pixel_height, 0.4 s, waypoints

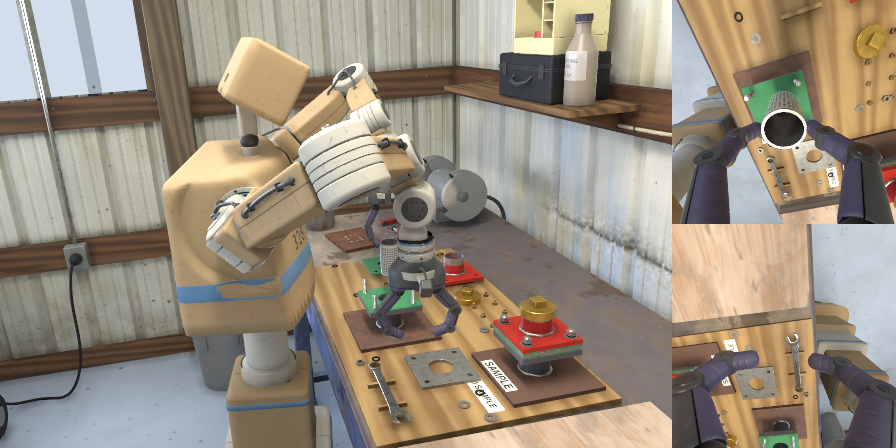R 105 501 877, 0 100 0, -100 0 -2, 47, tips 0 -32 130, 0 31 131. L 98 501 1351, 1 100 1, 100 -1 -4, 44, tips 0 31 146, 0 -30 147. Base. Camera 740, -2 32 95, 100 7 0

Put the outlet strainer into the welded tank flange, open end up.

R417336239500500500501t500499500i500500500 L386259199499502500485t500494499i500508498 B500499500
